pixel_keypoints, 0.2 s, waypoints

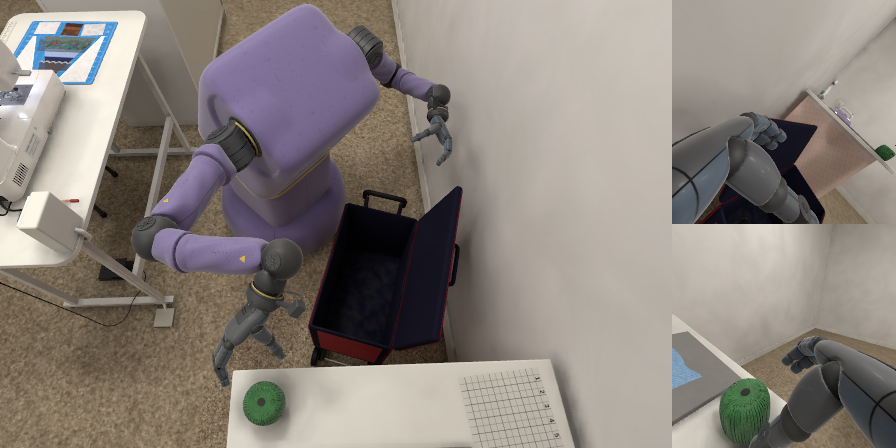R -149 251 689, 15 90 42, -92 28 -29, 83, tips 17 -11 104, 26 92 106, 7 92 106. L 272 -221 1148, -70 69 -18, -72 -66 22, 83, tips 17 11 104, 26 -92 107, 7 -92 107. Camera 1635, 0 -46 -89

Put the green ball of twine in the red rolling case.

R402635505t500499499i500500500m500500500 L615349500
